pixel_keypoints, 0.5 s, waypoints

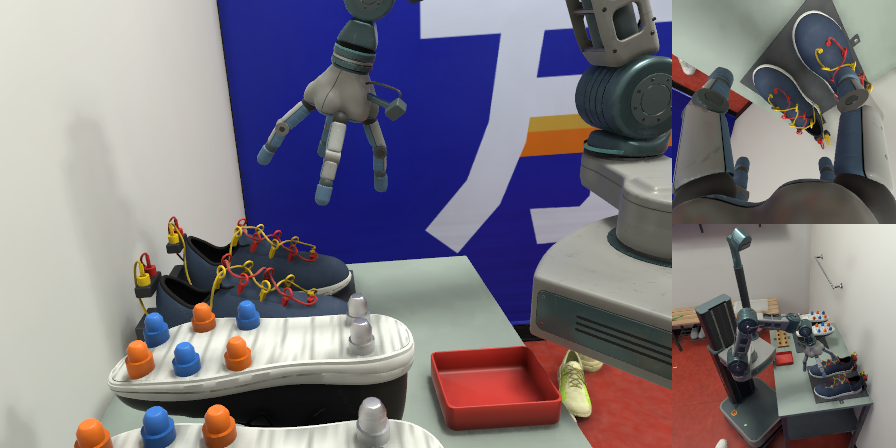R -19 -86 808, -25 85 46, -97 -21 -13, 160, tips 0 -94 158, 93 0 158, 0 93 158, -93 0 158. Base. Camera 433, -7 -94 -34

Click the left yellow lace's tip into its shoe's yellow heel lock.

done
